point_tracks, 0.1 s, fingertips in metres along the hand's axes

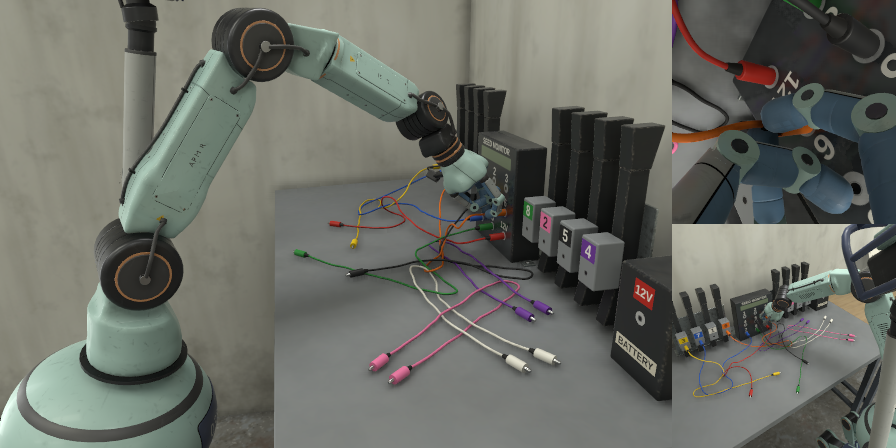R 317 -22 1057, 63 71 31, 77 -63 -13, 20, tips 0 29 102, 8 -9 131, -8 -10 131. Base. Camera 447, -6 -94 -33
0: (459.8, 167.6, 1.020)
1: (485.3, 218.3, 1.060)
2: (501.2, 205.9, 1.055)
3 thumb: (0.000, 0.029, 0.102)
4 index: (0.008, -0.009, 0.131)
5 middle: (-0.008, -0.010, 0.131)
base: (0.000, 0.000, 0.000)

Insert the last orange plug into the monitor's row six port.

0: (454.7, 168.5, 1.020)
1: (481.4, 218.4, 1.060)
2: (496.0, 206.8, 1.055)
4 index: (-0.009, -0.004, 0.122)
5 middle: (0.010, -0.004, 0.123)
